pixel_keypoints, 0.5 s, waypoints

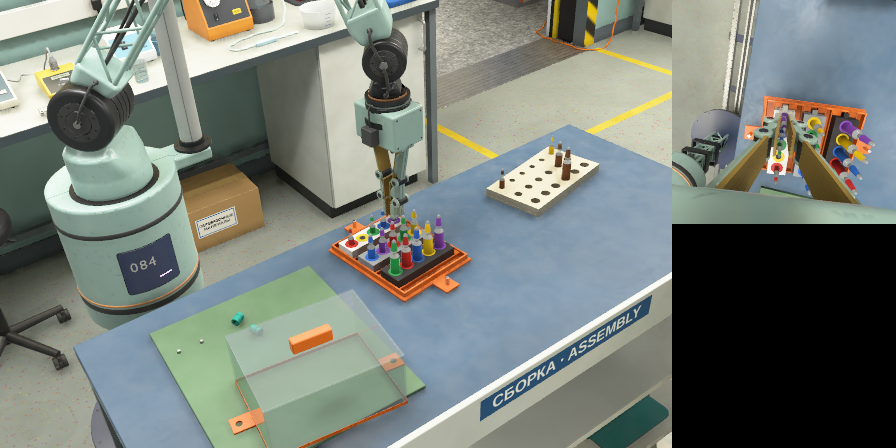R 123 -40 1565, 9 82 56, 62 39 -68, 11. Base. Camera 930, -9 -82 -56

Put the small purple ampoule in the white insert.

R553405504552475503560481506 B500500500
